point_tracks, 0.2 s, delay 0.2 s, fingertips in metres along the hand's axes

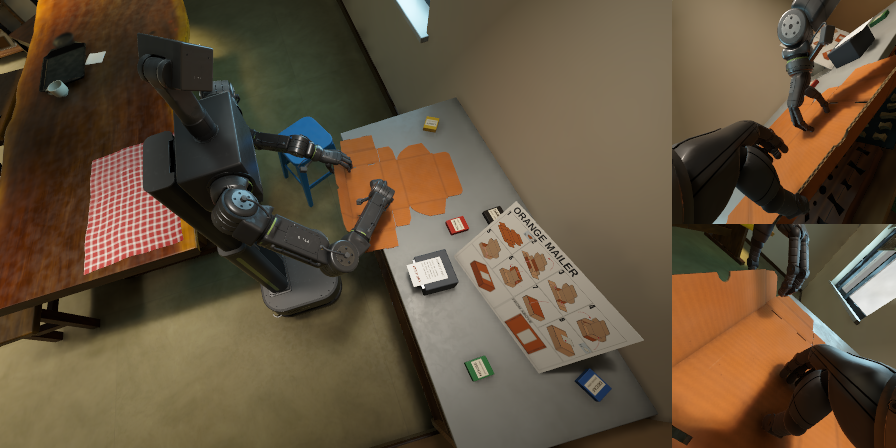R 157 -111 1263, 14 42 90, -8 -90 44, 48, tips 11 8 104, 17 69 105, 3 69 105, -10 71 102, -23 73 92. L 24 -213 1274, 46 42 78, -88 9 47, 55, tips 12 -3 104, 18 -70 105, 3 -71 105, -10 -71 102, -24 -73 92. Base. Camera 1119, -14 -42 -89
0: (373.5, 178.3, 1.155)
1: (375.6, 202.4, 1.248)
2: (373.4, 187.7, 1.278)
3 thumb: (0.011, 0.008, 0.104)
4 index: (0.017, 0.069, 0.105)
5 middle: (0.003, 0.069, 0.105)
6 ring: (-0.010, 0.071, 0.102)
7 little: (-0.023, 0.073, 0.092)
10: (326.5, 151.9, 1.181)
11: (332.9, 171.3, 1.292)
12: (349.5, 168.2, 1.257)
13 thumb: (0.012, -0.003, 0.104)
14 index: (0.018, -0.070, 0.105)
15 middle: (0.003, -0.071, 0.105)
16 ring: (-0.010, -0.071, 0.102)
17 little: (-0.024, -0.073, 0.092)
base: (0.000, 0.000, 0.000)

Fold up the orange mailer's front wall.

0: (373.6, 179.9, 1.162)
1: (375.5, 203.6, 1.255)
2: (373.3, 189.2, 1.284)
3 thumb: (0.012, 0.009, 0.104)
4 index: (0.018, 0.069, 0.105)
5 middle: (0.003, 0.070, 0.106)
10: (344.9, 149.4, 1.170)
11: (345.1, 168.6, 1.282)
12: (358.3, 168.1, 1.266)
13 thumb: (0.014, -0.018, 0.104)
15 middle: (0.003, -0.070, 0.105)
17 little: (-0.023, -0.073, 0.092)
